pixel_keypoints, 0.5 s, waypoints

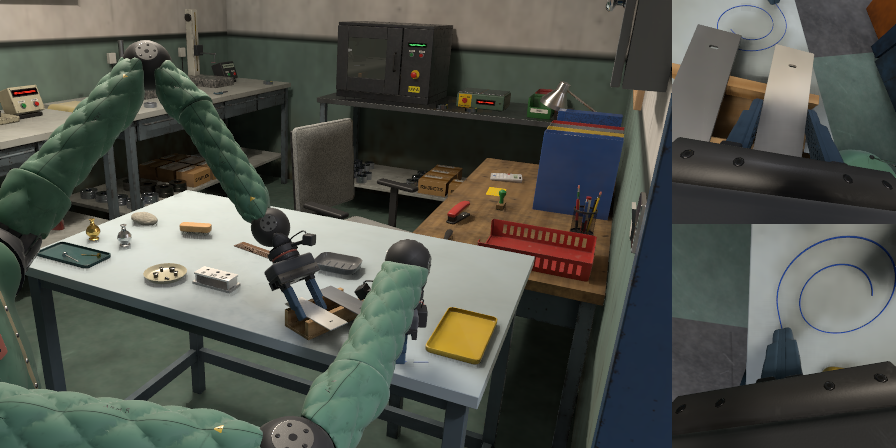R 129 267 1199, -4 94 35, 5 -35 94, 0. L -54 188 1300, 45 87 -21, -73 22 -65, 49. Camera 676, 3 -94 -35

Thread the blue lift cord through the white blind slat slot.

R567593486564676490564668490 L451544495463622497485609494
